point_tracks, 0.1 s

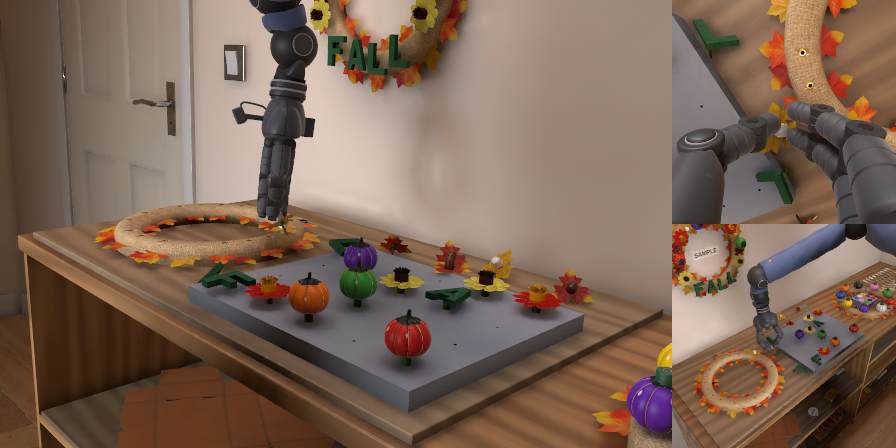R -104 -28 1197, -14 99 9, -13 -10 99, 5, tips 0 -15 176, 15 12 177, -15 14 178. Camera 372, 3 -97 -24
0: (281.5, 133.4, 1.187)
1: (272.4, 206.4, 1.185)
2: (271.7, 205.2, 1.209)
3: (0.000, -0.015, 0.176)
4: (0.015, 0.012, 0.177)
5: (-0.015, 0.014, 0.178)

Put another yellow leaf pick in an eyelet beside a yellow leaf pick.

0: (285.1, 120.6, 1.211)
1: (263.3, 188.3, 1.232)
2: (264.0, 185.6, 1.251)
3: (0.000, -0.012, 0.174)
4: (0.015, 0.011, 0.177)
5: (-0.015, 0.010, 0.176)
